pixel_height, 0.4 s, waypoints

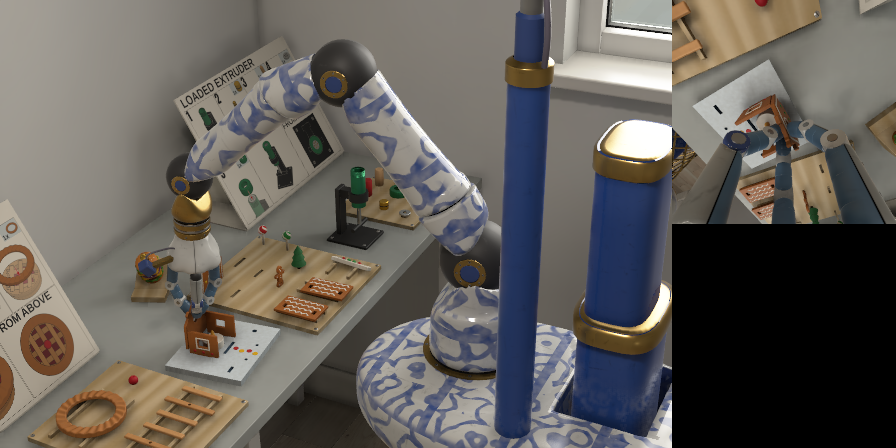R -274 1014 1596, -6 100 3, -18 -4 98, 2, tips 0 -7 146, 11 6 147, -6 3 146. Base. Camera 1085, -2 48 88, 100 4 0

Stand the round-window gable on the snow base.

R195306073500500500498t500507496i488493493m511495494 B500500500
